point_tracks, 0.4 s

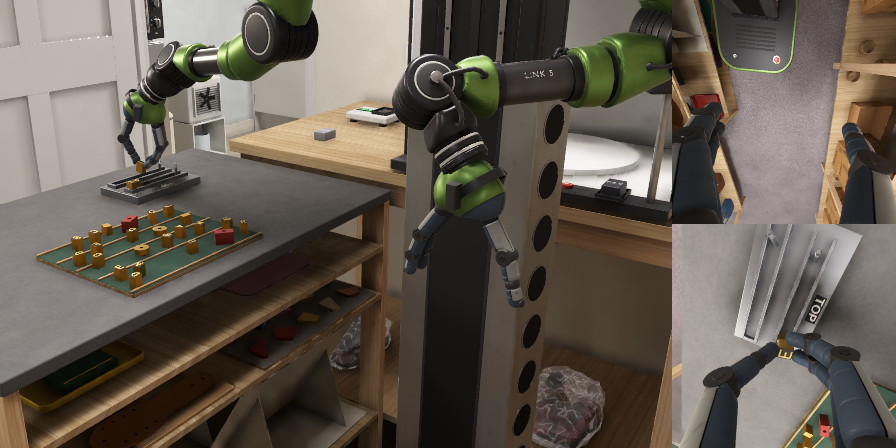R -423 -143 1615, -16 88 44, 97 21 -8, 10, tips 0 -14 145, 12 11 146, -12 15 146. L 160 67 931, -1 93 36, 73 25 -63, 126, tips 0 75 145, 12 -74 147, -12 -74 147. Base. Camera 533, 0 -93 -36
0: (143.9, 105.2, 1.562)
1: (135.1, 156.2, 1.616)
2: (148.1, 159.0, 1.614)
3: (0.000, -0.014, 0.145)
4: (0.012, 0.011, 0.146)
5: (-0.012, 0.015, 0.146)
10: (468.9, 185.7, 0.888)
11: (513.5, 294.1, 0.885)
12: (415.7, 260.1, 0.977)
13: (0.000, 0.075, 0.145)
14: (0.012, -0.074, 0.147)
15: (-0.012, -0.074, 0.147)
base: (0.000, 0.000, 0.000)

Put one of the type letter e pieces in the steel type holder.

0: (144.4, 112.8, 1.572)
1: (138.7, 163.0, 1.630)
2: (147.0, 165.1, 1.627)
3: (0.000, -0.011, 0.144)
5: (-0.012, 0.010, 0.145)
10: (469.0, 185.7, 0.888)
11: (513.5, 294.1, 0.885)
12: (415.7, 260.1, 0.977)
